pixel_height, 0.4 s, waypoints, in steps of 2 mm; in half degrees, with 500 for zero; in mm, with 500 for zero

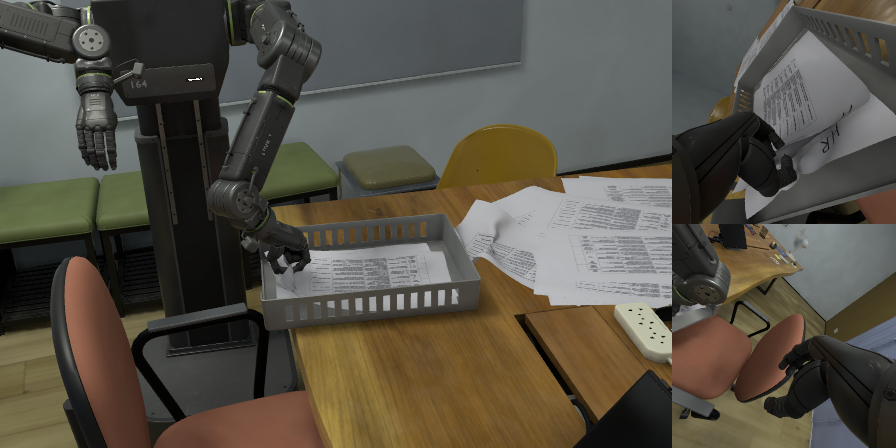R -424 515 1343, 0 100 0, 16 0 -99, 39, tips 13 13 104, 18 65 105, 3 65 105, -10 66 102, -23 68 92. L -119 746 1312, -7 99 14, -94 -2 -34, 0, tips 15 -31 91, 16 -44 92, 6 -36 61, -8 -34 54, -18 -33 49. Camera 1536, -2 44 90, 100 5 0

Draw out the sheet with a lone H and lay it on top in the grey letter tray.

R111157510500500500501t500500500r500500500 L290273395503497505500t500499499i500501499m500500500r500500499l500500500
